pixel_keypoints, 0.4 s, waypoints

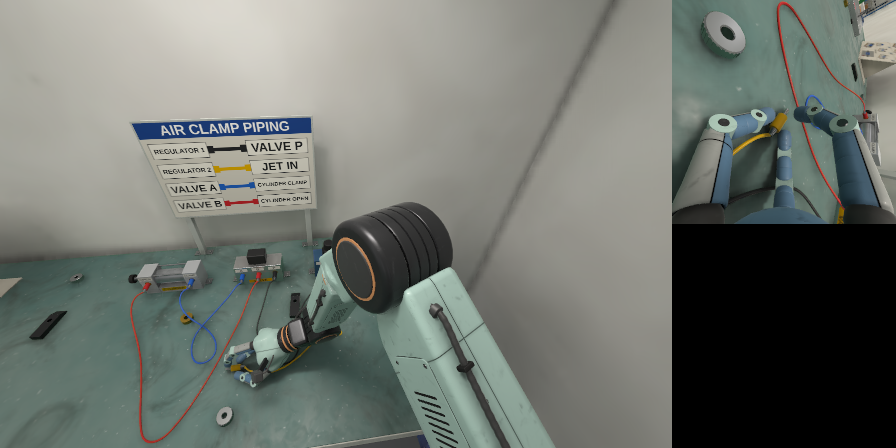R -242 345 620, -83 51 23, -40 -83 39, 26, tips 0 -20 146, 19 11 147, -18 11 147. Base. Head -7 38. Camera 1522, 0 -79 -61

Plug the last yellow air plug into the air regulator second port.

R439680500402720504399698497t500506500i495497500m506496500 B501500499 E499499
